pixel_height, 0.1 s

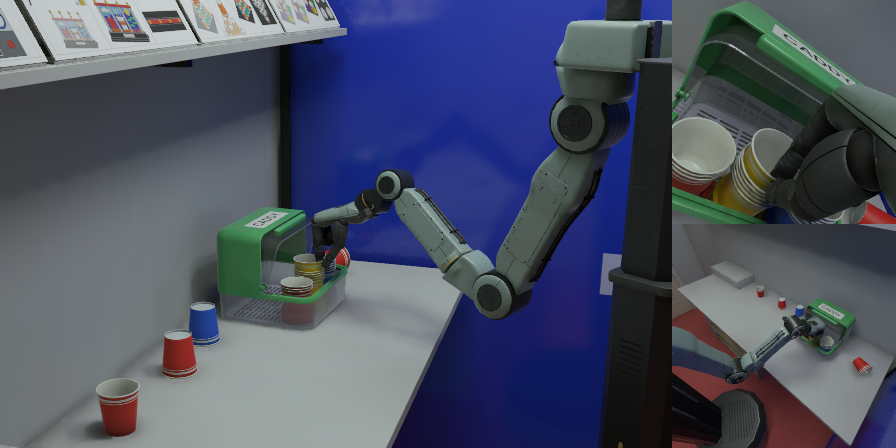R -28 611 1947, -21 97 8, -85 -22 48, 0, tips 20 46 149, 24 60 150, 8 54 75, -13 52 67. Base. Camera 742, 0 26 97, 100 -1 0

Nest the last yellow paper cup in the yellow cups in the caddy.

R322261126500500500501t502512496i500495498m500499501r500500500 B500500500
